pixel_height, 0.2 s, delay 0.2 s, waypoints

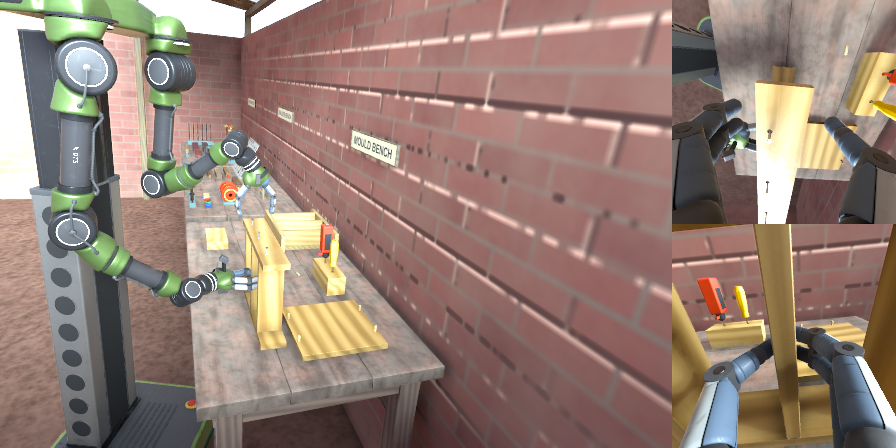R -194 612 1245, 96 -1 29, 29 0 -96, 11, tips 0 -14 144, 12 15 146, -12 15 146. L -242 438 1407, 0 100 0, 94 0 33, 92, tips 0 55 145, 12 -54 147, -12 -54 147. Base. Camera 745, 3 31 95, 100 -8 0

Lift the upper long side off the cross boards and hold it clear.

R260276133500500500489t500528485i500474487m500474487 L254221261500500500501t500500500i500500500m500500500 B500500500
